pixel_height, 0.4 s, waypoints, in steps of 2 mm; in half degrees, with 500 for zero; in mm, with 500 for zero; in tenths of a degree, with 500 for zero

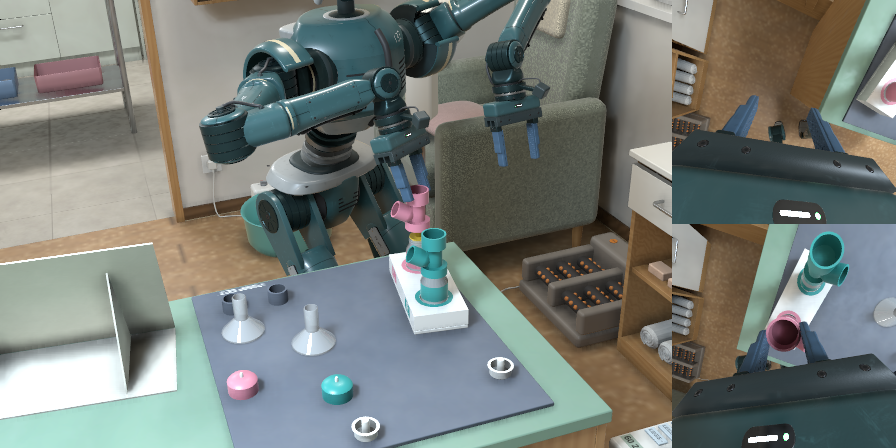R 109 685 1441, 27 93 -24, -66 0 -75, 43. L 338 709 1628, 12 95 -27, -91 0 -41, 69. Base. Camera 1673, -3 46 89, 100 6 0

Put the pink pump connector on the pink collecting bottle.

R416200483500500500490 L518156482 B500500500
